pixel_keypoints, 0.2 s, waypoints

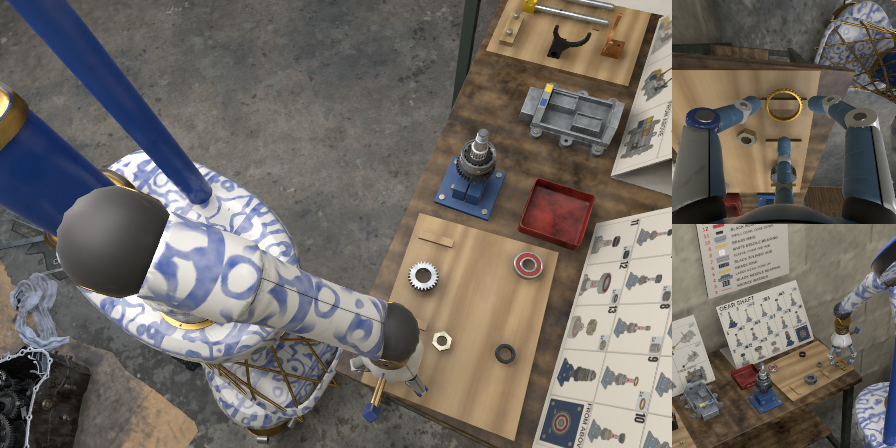R 97 229 834, 13 39 91, -63 -68 38, 62, tips 0 -39 147, 34 20 147, -34 20 147. Base. Camera 919, -13 -40 -91

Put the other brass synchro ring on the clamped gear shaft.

R555686501572730502542677500t500500500i499499500m500499500 B500500500
